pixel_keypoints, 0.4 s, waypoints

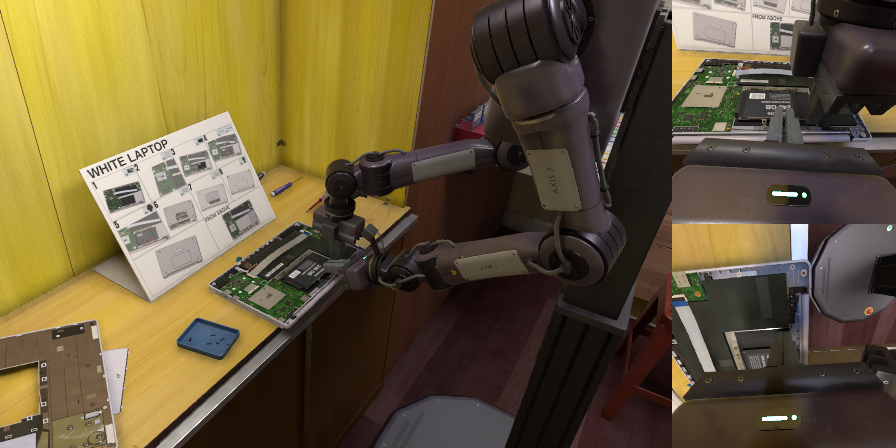R 1 80 1204, -5 85 53, 84 32 -43, 0. L -11 94 1157, -74 2 67, 61 -40 69, 4. Base. Camera 1501, 5 -84 -54

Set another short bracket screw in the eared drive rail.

R502485501495548502504554500 L539560515501553516493561512 B500501500
